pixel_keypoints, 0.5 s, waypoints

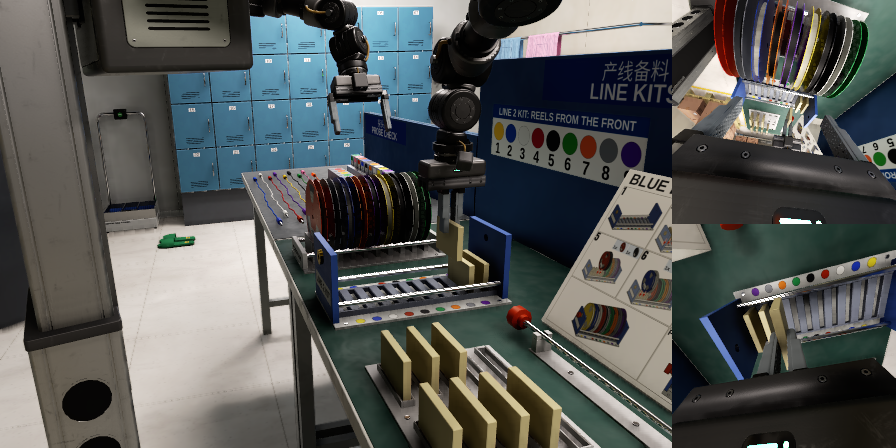R 208 2 955, 2 96 28, -97 9 -23, 10. L 61 -222 1191, 15 96 -22, 97 -10 23, 110. Base. Camera 413, -3 -96 -28

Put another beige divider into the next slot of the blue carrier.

R611444535614535533604537536 L517284500 B500500500
